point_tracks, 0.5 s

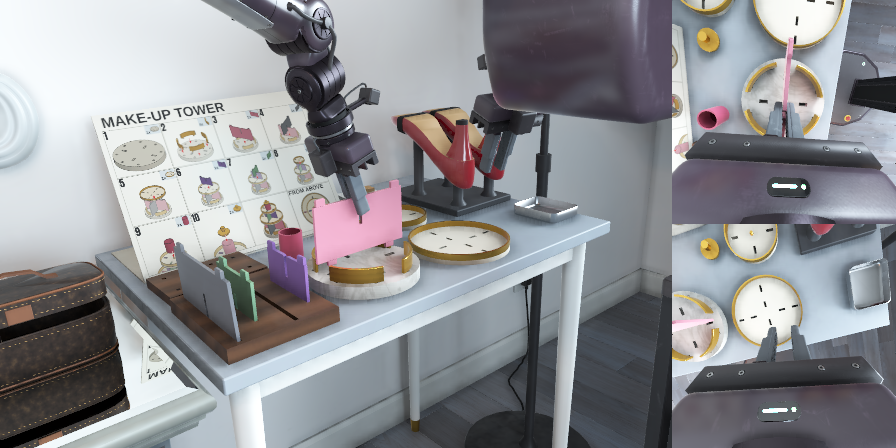R 266 -103 1005, -9 80 59, 90 -19 40, 20. L 36 -29 931, 31 83 47, 59 22 -78, 5. Base. Camera 389, -6 -95 -32
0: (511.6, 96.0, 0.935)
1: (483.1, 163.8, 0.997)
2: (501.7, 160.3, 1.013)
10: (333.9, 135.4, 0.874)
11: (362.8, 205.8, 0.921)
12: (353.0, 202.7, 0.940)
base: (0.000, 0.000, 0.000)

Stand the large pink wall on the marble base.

10: (335.8, 150.1, 0.879)
11: (363.5, 218.9, 0.928)
12: (355.5, 216.0, 0.944)
